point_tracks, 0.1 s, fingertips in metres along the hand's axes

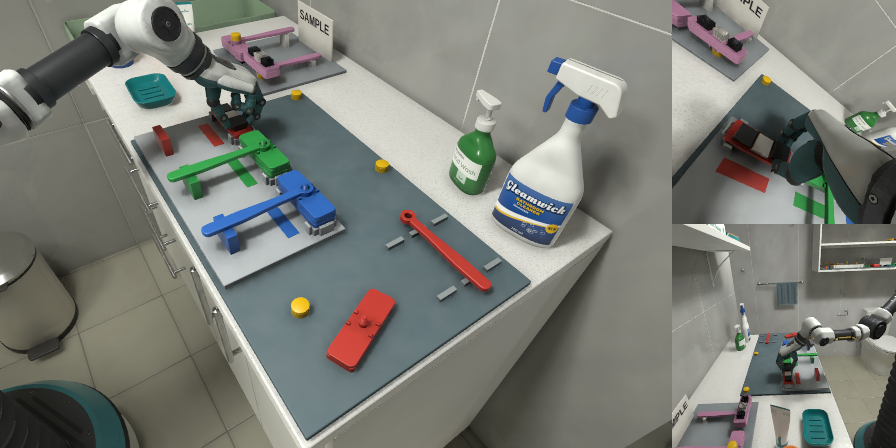R -184 -194 779, -3 68 73, 84 -38 39, 23, tips 15 29 124, 23 66 125, 7 67 125, -10 43 56, -22 42 51. Base. Camera 485, 4 -70 -71
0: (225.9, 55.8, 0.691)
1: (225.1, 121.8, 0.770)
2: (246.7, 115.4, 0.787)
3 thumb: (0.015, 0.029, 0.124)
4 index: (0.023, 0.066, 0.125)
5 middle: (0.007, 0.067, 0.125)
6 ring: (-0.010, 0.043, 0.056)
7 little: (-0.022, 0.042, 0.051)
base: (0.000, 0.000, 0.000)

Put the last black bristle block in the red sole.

0: (227.1, 56.1, 0.695)
1: (229.2, 121.7, 0.774)
2: (243.4, 117.7, 0.786)
3 thumb: (0.018, 0.059, 0.112)
4 index: (0.021, 0.049, 0.119)
5 middle: (0.006, 0.052, 0.118)
6 ring: (-0.010, 0.042, 0.057)
7 little: (-0.021, 0.041, 0.051)
